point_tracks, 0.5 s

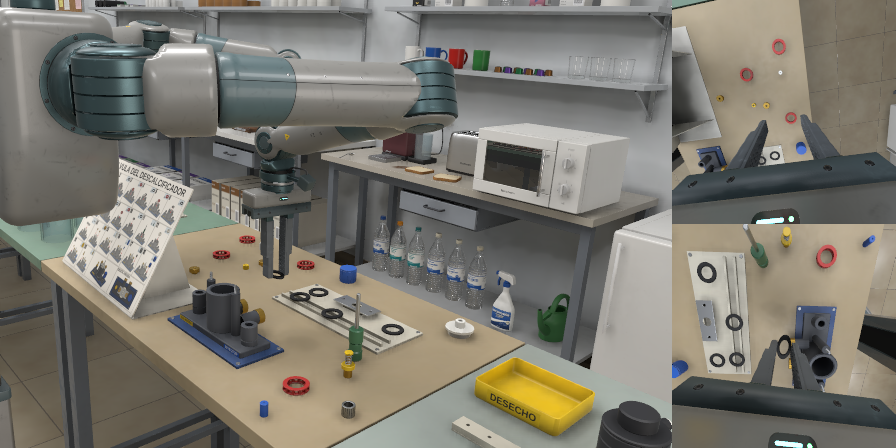R -120 91 1259, -4 96 28, -81 13 -57, 25. L -133 -154 1653, -5 96 28, 75 -15 64, 62. Base. Camera 590, 5 -96 -28
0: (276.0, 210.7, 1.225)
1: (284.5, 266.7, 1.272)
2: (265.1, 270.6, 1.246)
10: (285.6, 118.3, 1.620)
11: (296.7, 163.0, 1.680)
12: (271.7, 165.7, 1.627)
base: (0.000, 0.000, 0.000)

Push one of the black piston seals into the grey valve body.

0: (222.8, 205.9, 1.205)
1: (231.8, 262.9, 1.251)
2: (214.4, 267.0, 1.225)
10: (285.4, 118.4, 1.620)
11: (296.5, 163.1, 1.680)
12: (271.5, 165.8, 1.627)
